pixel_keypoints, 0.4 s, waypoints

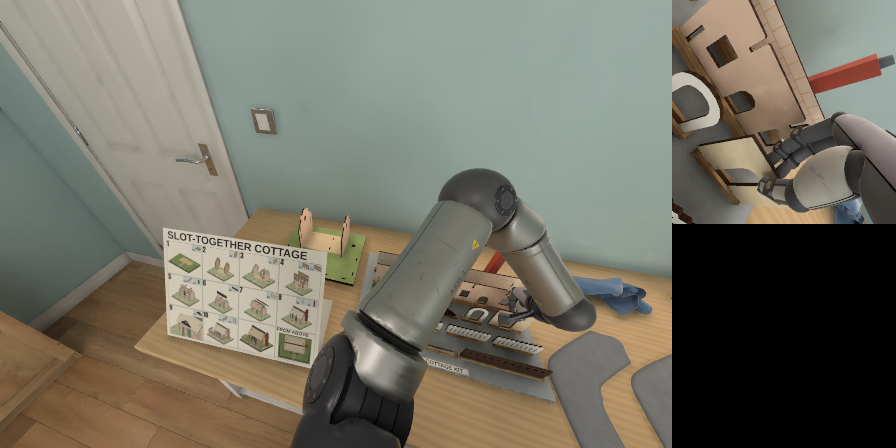R 461 228 570, 24 78 57, 27 -62 73, 8, tips 12 29 105, 20 50 105, 5 50 105, -9 34 55. Base. Head -75 40. Camera 630, 0 -77 -64

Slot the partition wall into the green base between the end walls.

R690589503680637507677627497t500506500i500493500m500494500r500500500 B500500500 E501500
